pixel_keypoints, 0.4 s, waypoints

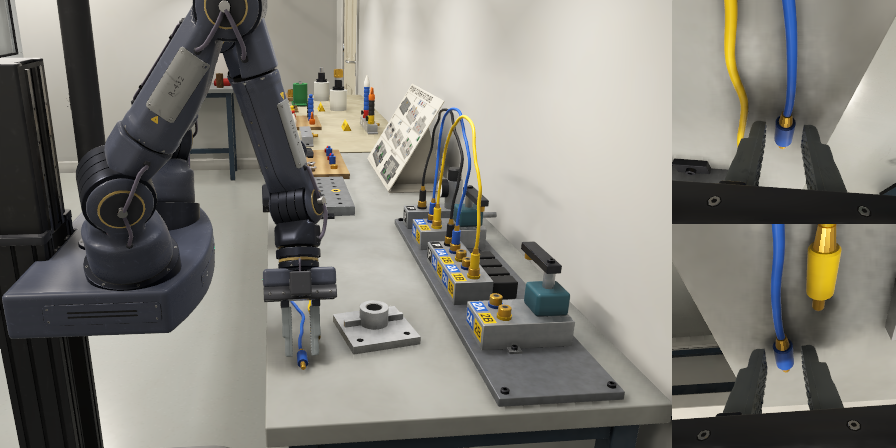R -52 189 951, 5 98 -18, 99 -3 11, 28. L -117 3 1485, -6 65 76, -99 3 -11, 29. Base. Camera 1364, 0 -94 -33

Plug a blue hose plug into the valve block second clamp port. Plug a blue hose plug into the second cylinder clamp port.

R462571502450688503481686503 L451452502440504502460503502 B500500500
